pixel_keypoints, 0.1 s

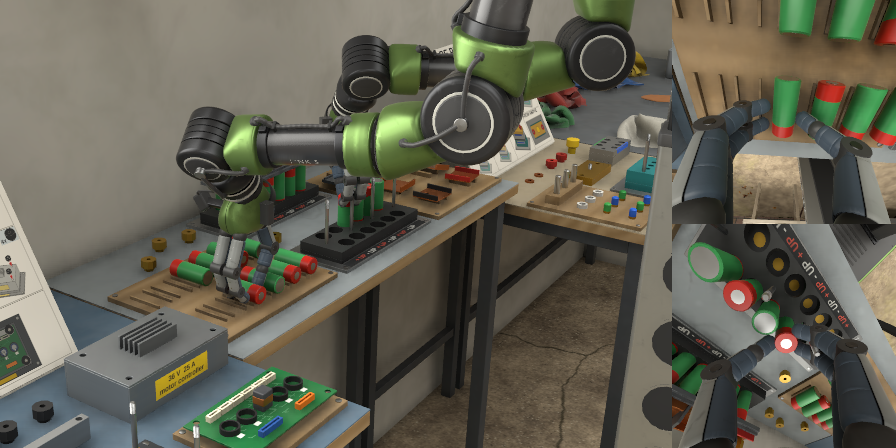R 16 -50 1588, -2 93 36, 35 34 -87, 17, tips 0 -17 144, 12 17 146, -12 17 146. L -124 86 1363, -2 93 37, 56 -30 78, 28, tips 0 21 145, 12 -23 146, -12 -23 147. Base. Camera 1463, 2 -93 -37

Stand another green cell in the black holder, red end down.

R510348500507450496511457504t500505498i500495498m500495498 L411472501421582499403598502t500498501i500504500m500504500 B500500500
